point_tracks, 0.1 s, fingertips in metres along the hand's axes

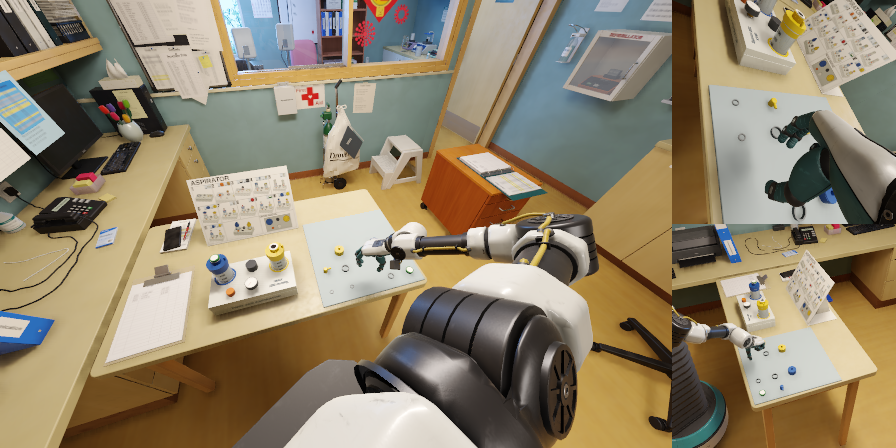R 124 153 825, 0 71 71, -90 -30 30, 53, tips 15 12 124, 24 81 125, 6 81 125, -9 40 66, -21 39 59. Base. Head -43 45. Camera 1562, 0 -70 -71
0: (372.6, 243.8, 0.740)
1: (378.4, 268.2, 0.814)
2: (359.5, 261.1, 0.836)
3 thumb: (0.015, 0.012, 0.124)
4 index: (0.024, 0.081, 0.125)
5 middle: (0.006, 0.081, 0.125)
6 ring: (-0.009, 0.040, 0.066)
7 little: (-0.021, 0.039, 0.059)
base: (0.000, 0.000, 0.000)
head: (-0.747, 0.786)

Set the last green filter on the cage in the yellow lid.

0: (381.0, 243.6, 0.750)
1: (386.0, 267.8, 0.823)
2: (367.2, 260.7, 0.846)
3 thumb: (0.015, 0.013, 0.124)
4 index: (0.024, 0.080, 0.125)
5 middle: (0.006, 0.082, 0.126)
6 ring: (-0.010, 0.040, 0.066)
